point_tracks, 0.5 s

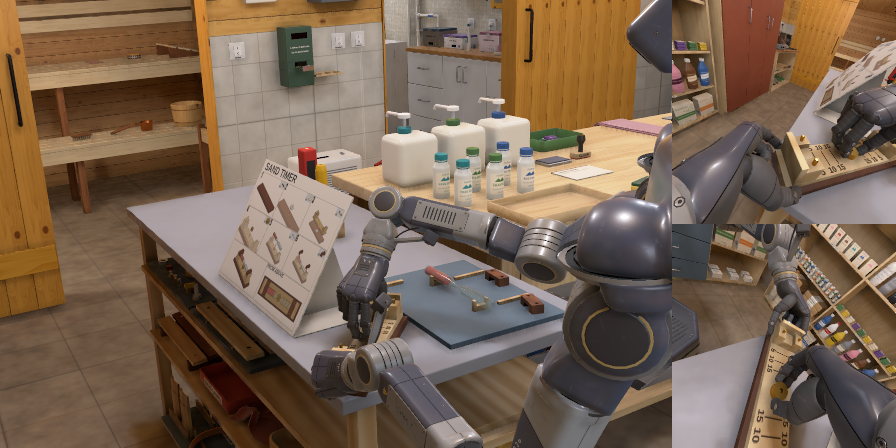R 63 199 1475, 5 95 31, -54 28 -79, 21, tips 15 28 125, 24 64 126, 6 64 126, -10 40 66, -21 39 60. L 21 260 1367, 27 38 88, 95 5 -32, 35, tips 15 -12 124, 15 -79 125, 6 -45 63, -10 -43 56, -22 -42 51. Base. Camera 1494, -5 -95 -31
0: (366.4, 269.9, 1.439)
1: (374.2, 326.0, 1.492)
2: (363.1, 334.6, 1.459)
3: (0.015, 0.028, 0.125)
4: (0.024, 0.064, 0.126)
5: (0.006, 0.064, 0.126)
6: (-0.010, 0.040, 0.066)
7: (-0.021, 0.039, 0.060)
10: (327.6, 358.2, 1.261)
11: (362.6, 375.9, 1.359)
12: (332.2, 372.2, 1.376)
13: (0.015, -0.012, 0.124)
14: (0.015, -0.079, 0.125)
15: (0.006, -0.045, 0.063)
16: (-0.010, -0.043, 0.056)
17: (-0.022, -0.042, 0.051)
base: (0.000, 0.000, 0.000)

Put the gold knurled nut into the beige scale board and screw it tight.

0: (366.3, 270.4, 1.439)
1: (373.5, 328.7, 1.482)
2: (363.8, 332.6, 1.469)
3: (0.018, 0.050, 0.117)
4: (0.023, 0.054, 0.123)
5: (0.006, 0.053, 0.121)
6: (-0.010, 0.040, 0.062)
7: (-0.020, 0.039, 0.056)
10: (327.7, 358.6, 1.262)
11: (358.4, 375.7, 1.361)
12: (336.5, 373.1, 1.374)
13: (0.014, -0.033, 0.121)
14: (0.017, -0.059, 0.122)
16: (-0.011, -0.043, 0.056)
